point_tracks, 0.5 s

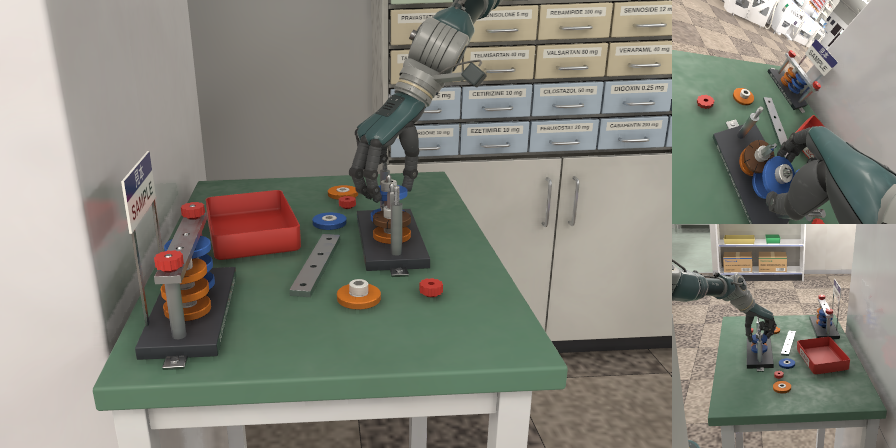R 80 -55 1009, 4 93 37, -85 23 -47, 48, tips 15 14 125, 25 75 125, 6 77 125, -10 40 61, -21 39 55. Camera 406, -3 -93 -37
0: (387.1, 108.1, 0.964)
1: (405.9, 182.1, 1.025)
2: (369.5, 191.1, 0.993)
3: (0.015, 0.014, 0.125)
4: (0.025, 0.075, 0.125)
5: (0.006, 0.077, 0.125)
6: (-0.010, 0.040, 0.061)
7: (-0.021, 0.039, 0.055)

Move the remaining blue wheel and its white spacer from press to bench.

0: (386.5, 49.6, 0.956)
1: (401.6, 128.5, 1.014)
2: (373.1, 134.2, 0.989)
3: (0.016, 0.033, 0.122)
4: (0.023, 0.064, 0.123)
5: (0.006, 0.068, 0.123)
6: (-0.010, 0.041, 0.057)
7: (-0.021, 0.040, 0.053)
